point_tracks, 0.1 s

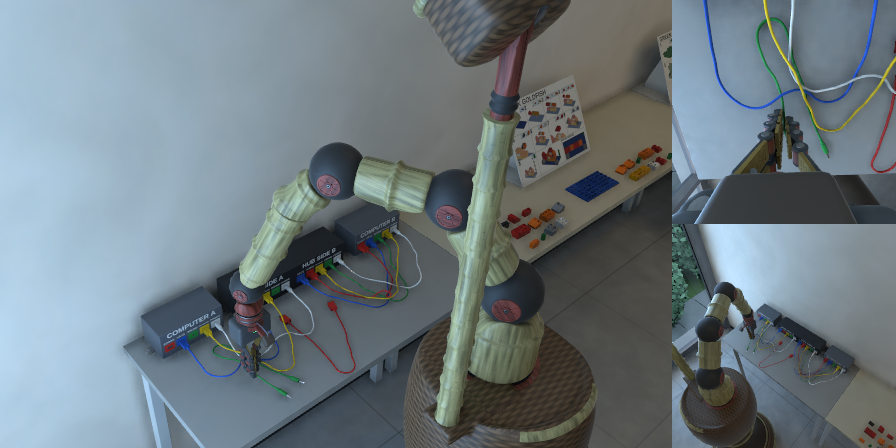R -210 359 1787, -3 79 61, 76 -38 53, 3. Base. Camera 1423, 3 -79 -61
0: (249.5, 332.5, 1.714)
1: (247.6, 367.8, 1.781)
2: (255.2, 363.4, 1.793)
base: (0.000, 0.000, 0.000)

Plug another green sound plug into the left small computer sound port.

0: (248.6, 333.6, 1.712)
1: (247.1, 368.3, 1.781)
2: (254.3, 365.2, 1.790)
